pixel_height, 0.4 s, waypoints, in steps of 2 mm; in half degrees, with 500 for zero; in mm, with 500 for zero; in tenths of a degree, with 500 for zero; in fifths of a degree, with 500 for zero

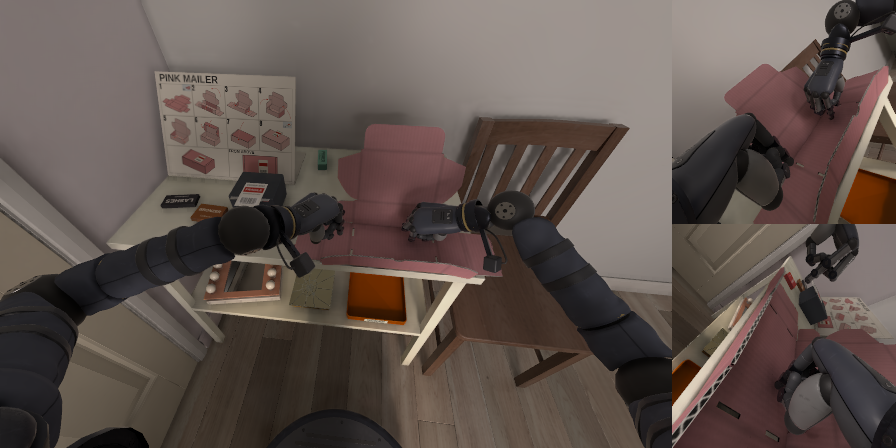R 192 497 419, -12 92 38, -97 -18 13, 0, tips 21 44 80, 17 49 125, 6 44 74, -10 40 66, -22 38 60. L 4 419 372, 33 90 30, -64 44 -63, 0, tips 21 -44 80, 18 -48 125, 6 -43 74, -10 -40 66, -22 -39 59. Base. Head 6 47. Camera 1273, 0 73 68, 100 0 0

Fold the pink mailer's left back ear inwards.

R410240381498500499500t501500500i498514503m500500500r500500500l500500500 L320221407496514490500t500500500i500500500m500500500r500500500l500500500 B500500500 E500500
